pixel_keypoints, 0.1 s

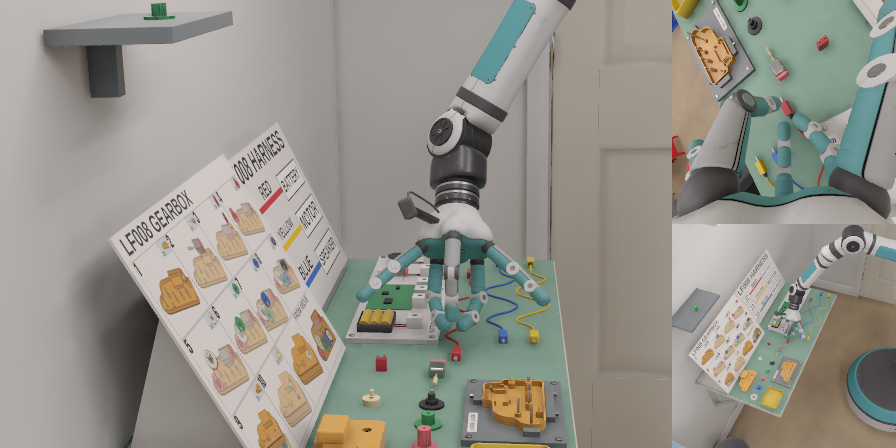R 151 118 1439, -7 92 -38, 16 39 91, 24, tips 0 -20 146, 113 -37 129, 11 16 147, -11 16 147, -113 -37 129. Camera 521, -4 -97 -24

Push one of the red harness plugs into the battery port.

R620511500615631499617648502t500500500i500501501m500500500r500500500l500501501
